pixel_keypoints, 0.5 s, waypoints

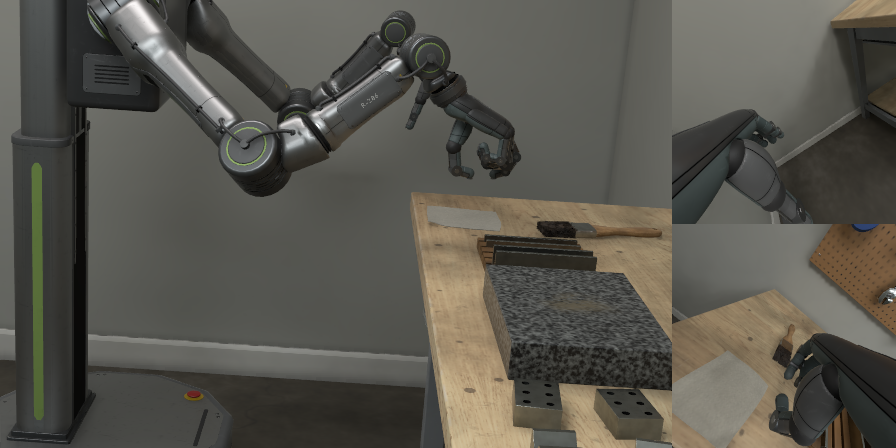R 253 -74 1943, -3 96 28, 100 0 9, 13, tips 20 34 128, 21 78 129, 7 52 89, -12 48 79, -26 46 71. L 244 -233 2644, -6 96 28, -100 -7 1, 114, tips 18 13 147, 25 -124 148, 5 -124 149, -15 -125 145, -33 -123 122. Camera 690, 6 -96 -28

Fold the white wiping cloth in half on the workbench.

R663378540651476540666477537t500500500i500500500m500500500r500499500l500500500 L606277500573350500630356500
